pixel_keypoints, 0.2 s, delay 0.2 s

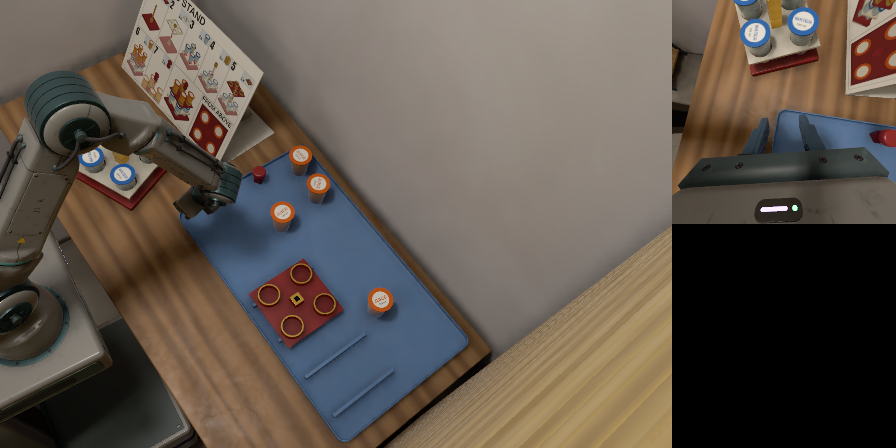R -332 -54 1366, -49 10 86, 62 -66 43, 42. Base. Camera 1330, 12 -46 -88

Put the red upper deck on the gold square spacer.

R405501487377520489398495489 B500500500
